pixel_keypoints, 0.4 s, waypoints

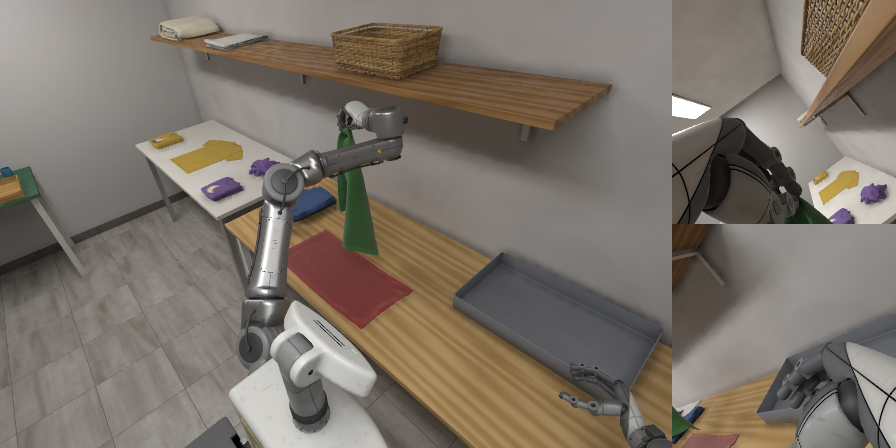R 549 369 859, -68 -9 73, 67 -48 56, 63, tips 12 11 134, 25 90 135, 7 91 135, -11 91 131. L 42 -318 1212, -31 30 90, 48 87 -12, 0, tips 19 -50 132, 27 -61 136, 6 -61 135, -11 -54 132. Base. Camera 1131, -9 -81 -58

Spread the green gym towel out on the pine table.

R798769500728756497739715502t500500500i500499500m500499500r500499500 L525322500t502476487i495519492m500510495r500500500 B500500500
